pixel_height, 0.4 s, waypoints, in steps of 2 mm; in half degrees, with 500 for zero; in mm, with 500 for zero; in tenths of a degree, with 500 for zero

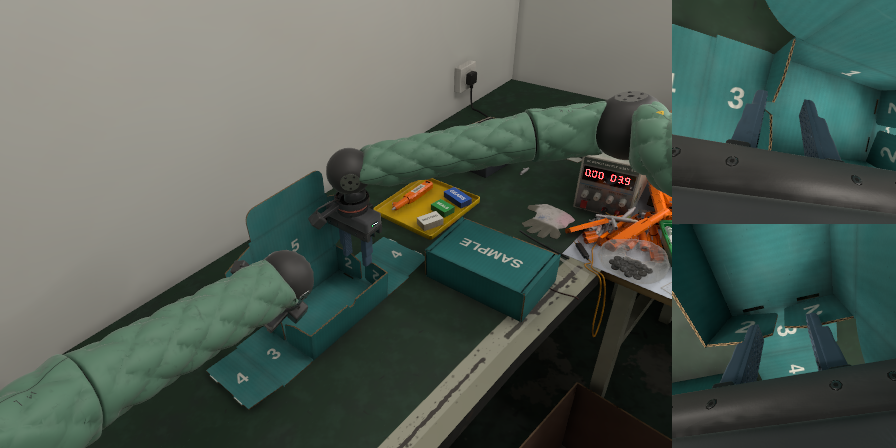R -29 726 879, 0 100 1, -73 -1 69, 45. L -178 719 716, -21 84 49, 67 -24 70, 34. Base. Camera 1557, -6 59 81, 99 10 0

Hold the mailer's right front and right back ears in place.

R357257412502500503495 L239339421481502493466 B500500499
